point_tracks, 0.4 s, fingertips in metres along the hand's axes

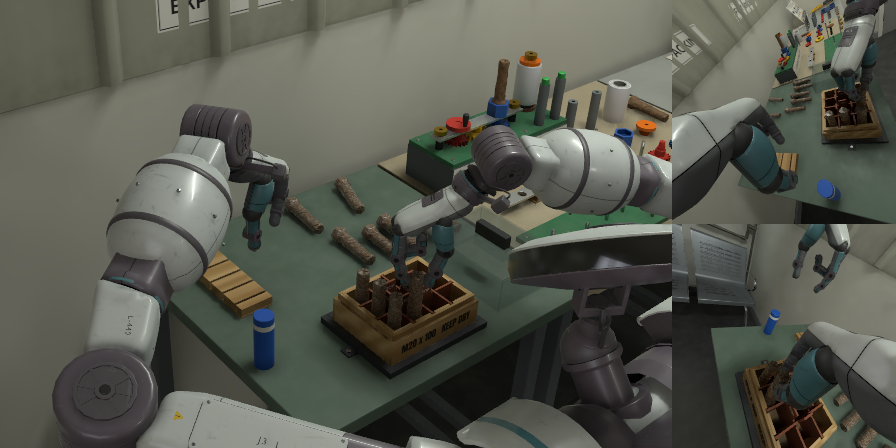R 137 89 1655, -6 89 45, -99 -10 6, 8, tips 21 37 153, 24 75 155, 9 56 78. L -116 6 1579, -4 84 55, -37 50 -79, 34, tips 21 -20 153, 21 -95 155, 9 -54 93. Base. Camera 1126, 3 -84 -55
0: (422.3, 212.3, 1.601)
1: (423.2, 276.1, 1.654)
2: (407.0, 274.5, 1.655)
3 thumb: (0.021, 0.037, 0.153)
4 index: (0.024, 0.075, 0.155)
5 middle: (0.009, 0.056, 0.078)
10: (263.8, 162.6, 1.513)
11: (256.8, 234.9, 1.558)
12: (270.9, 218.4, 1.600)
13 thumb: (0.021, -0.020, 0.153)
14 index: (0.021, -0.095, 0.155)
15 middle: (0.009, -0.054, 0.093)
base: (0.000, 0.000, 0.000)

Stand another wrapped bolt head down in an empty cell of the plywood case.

0: (421.5, 219.7, 1.635)
1: (419.8, 285.2, 1.676)
2: (408.2, 284.0, 1.677)
3 thumb: (0.023, 0.055, 0.148)
4 index: (0.027, 0.056, 0.149)
5 middle: (0.009, 0.055, 0.079)
10: (263.8, 162.6, 1.513)
11: (256.8, 235.0, 1.557)
12: (270.9, 218.4, 1.600)
